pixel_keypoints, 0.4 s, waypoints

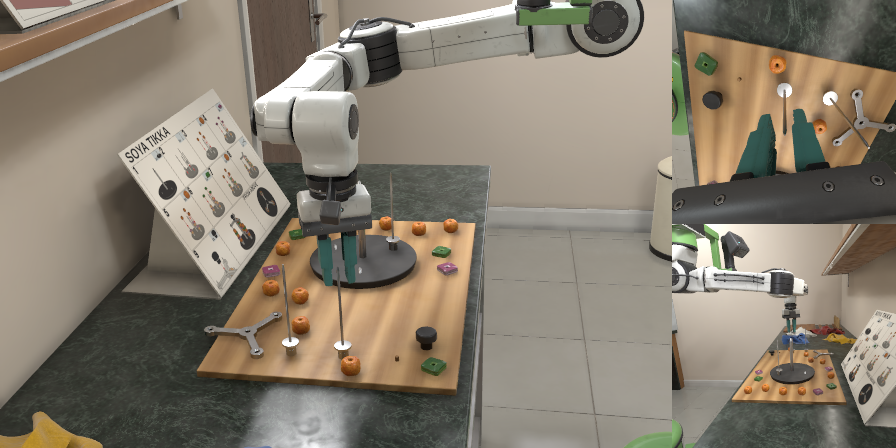R 4 70 1129, 6 91 41, -99 12 -12, 22. Base. Camera 1494, -6 -91 -41

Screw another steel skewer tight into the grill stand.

R498488512517599511489604511 B500500500
